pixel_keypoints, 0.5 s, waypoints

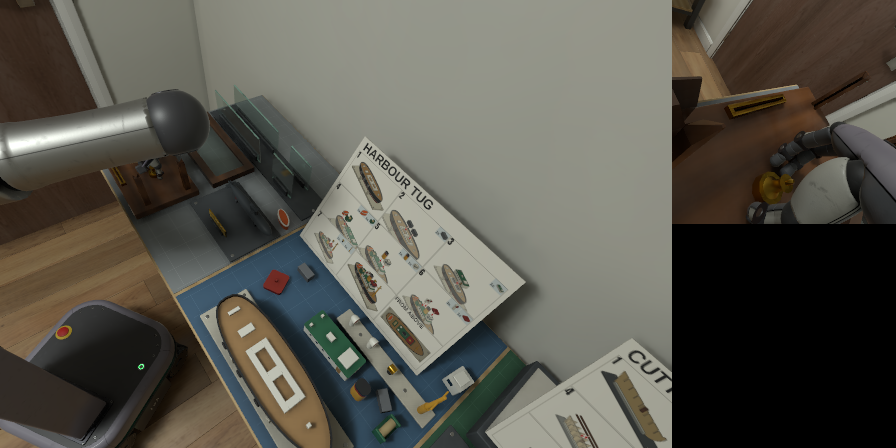R -470 -137 924, -14 59 80, -82 -52 24, 35, tips 14 14 105, 20 62 106, 5 62 105, -9 35 51. Base. Camera 1565, 15 -58 -80

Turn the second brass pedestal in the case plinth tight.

R305364499328415517309423481t499502500i500500500m501501500r500499504 B500500500
